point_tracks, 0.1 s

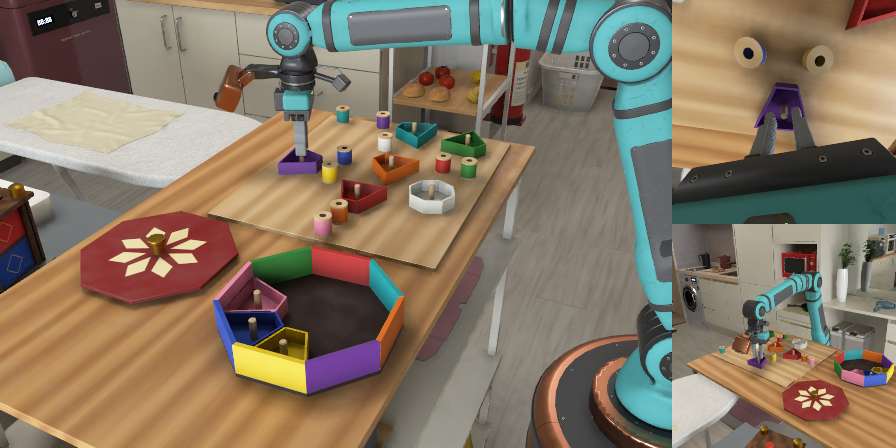R -67 -151 1270, 3 86 52, -5 52 -85, 23. Base. Camera 579, -2 -86 -52
0: (297.2, 86.0, 1.208)
1: (301.6, 141.0, 1.288)
2: (299.6, 150.1, 1.252)
base: (0.000, 0.000, 0.000)

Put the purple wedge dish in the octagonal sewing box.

0: (297.3, 87.9, 1.209)
1: (301.7, 142.8, 1.289)
2: (299.7, 151.9, 1.253)
